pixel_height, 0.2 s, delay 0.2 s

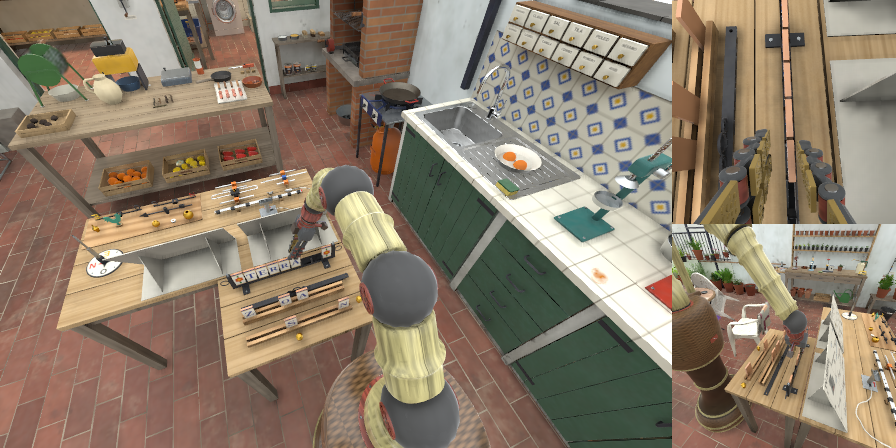R -177 943 635, -39 91 -15, -36 0 93, 26. Base. Camera 1101, 0 77 64, 100 0 0

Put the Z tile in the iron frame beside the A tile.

R276265173499500501500 B500500500
